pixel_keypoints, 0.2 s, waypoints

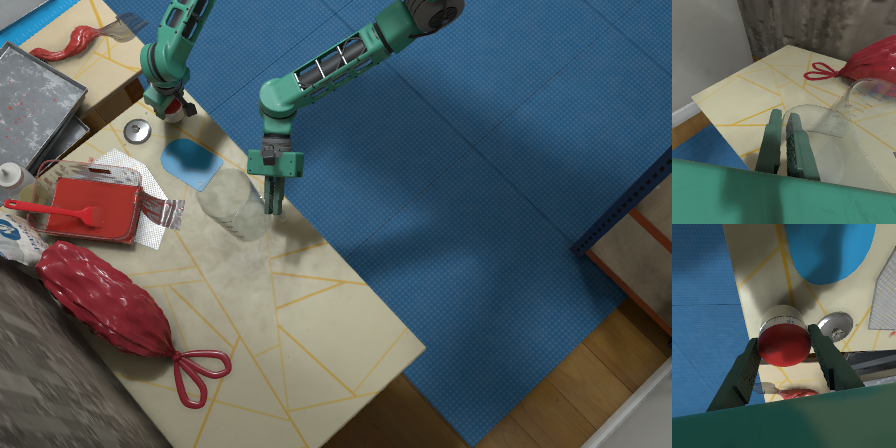R -392 -282 1891, -14 22 97, -55 79 -26, 60. L -135 -15 1706, -6 99 10, -93 -9 35, 9. Base. Camera 1779, -1 -30 -95

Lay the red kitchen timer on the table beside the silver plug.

R333298511348303512323350509 L442407502436490503444491506
